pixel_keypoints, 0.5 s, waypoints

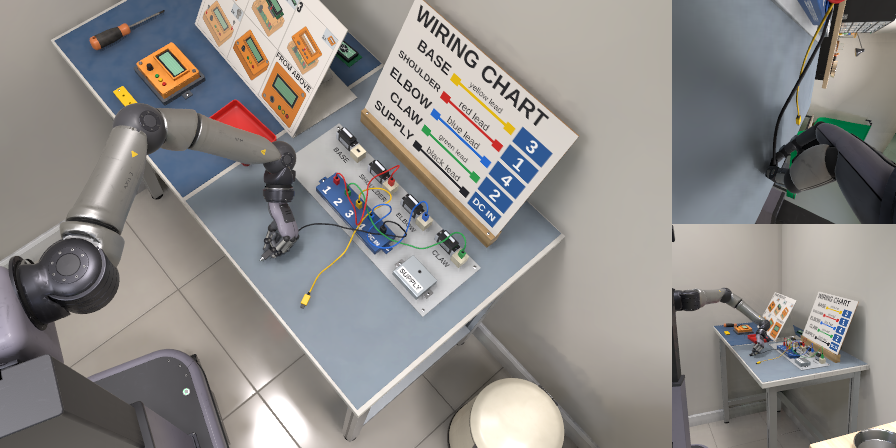R -138 57 1374, -53 72 45, 67 68 -30, 2, tips 13 28 104, 15 48 105, 5 37 58, -9 34 52. Base. Camera 1286, 2 -42 -91

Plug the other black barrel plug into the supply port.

R463472492432531491437539493t502514495i501487495m500500496r500501496 B500500500
